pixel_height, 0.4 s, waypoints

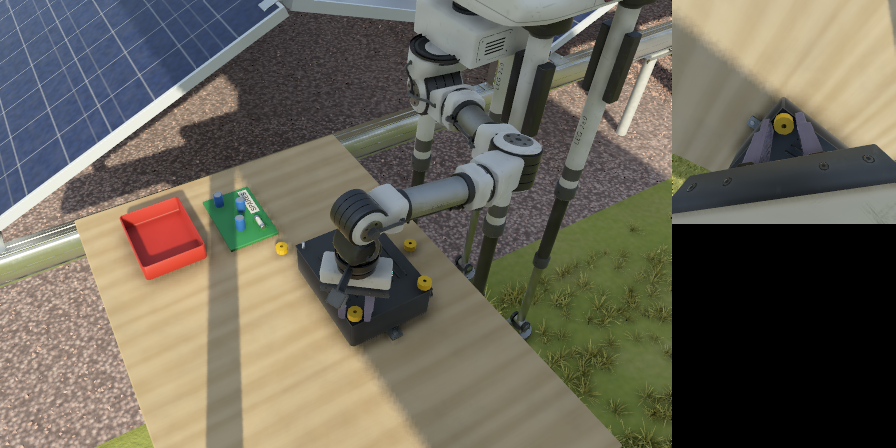R 31 826 622, 0 100 -1, -99 0 15, 32. Base. Camera 914, 0 70 71, 100 0 0

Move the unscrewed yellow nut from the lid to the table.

R354310088500506500482 B500500500
